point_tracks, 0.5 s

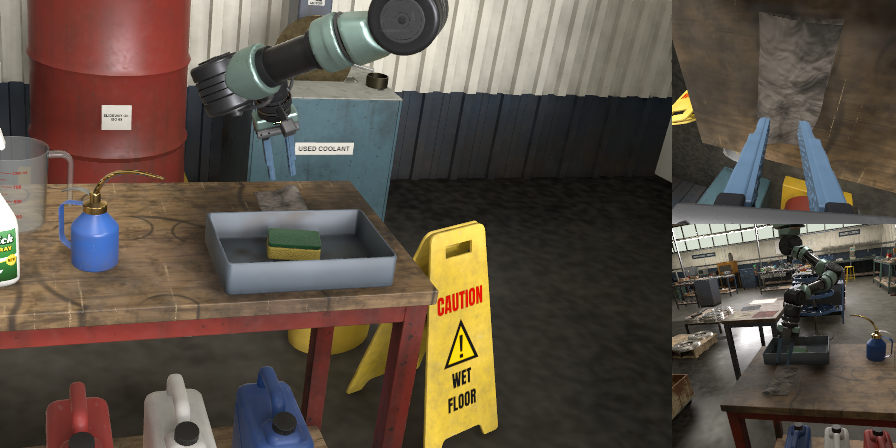R -107 -105 1729, 6 76 65, -95 23 -19, 30. Camera 731, 12 -90 -42
0: (274.4, 119.2, 1.652)
1: (292.8, 167.3, 1.734)
2: (268.6, 172.8, 1.725)

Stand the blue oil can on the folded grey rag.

0: (257.9, 106.2, 1.608)
1: (284.3, 154.2, 1.697)
2: (240.7, 166.0, 1.669)
